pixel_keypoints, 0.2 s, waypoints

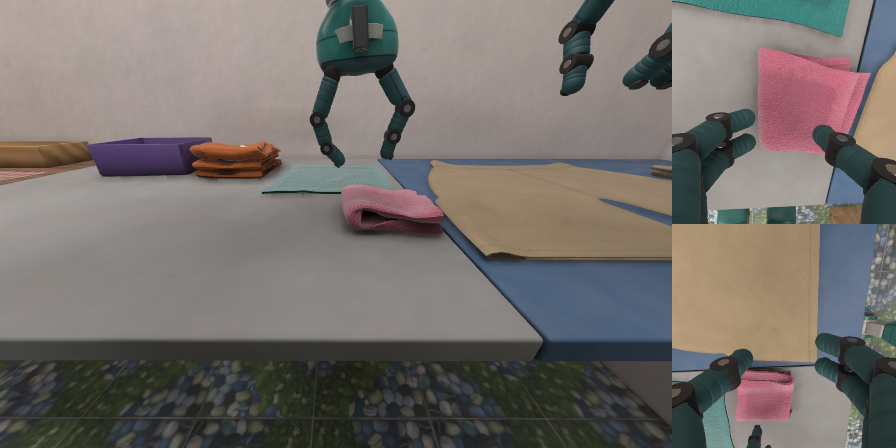R 260 -143 211, 0 90 43, -1 43 -90, 52, tips 0 -35 146, 12 34 147, -12 34 147. L 35 -98 298, 10 89 43, 99 -10 -3, 48, tips 0 33 145, 12 -32 147, -12 -32 146. Base. Head 0 26. Camera 135, 0 -90 -43

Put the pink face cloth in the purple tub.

R857078503735284502820263502t500500500i500501500m500500500 L515227508544390506498397505t500500500i500500500m500500500
